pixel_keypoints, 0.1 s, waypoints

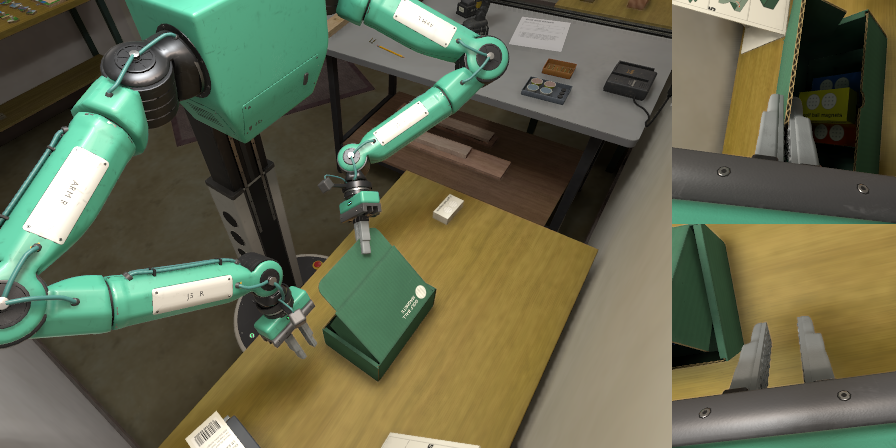R -63 253 888, 38 77 50, -62 62 -48, 23. L 64 57 972, 11 97 -20, -44 23 87, 2. Base. Camera 1843, -8 -65 -76

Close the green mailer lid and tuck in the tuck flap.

R491677422508708457494738453 L509482575518550550519547557 B500500500
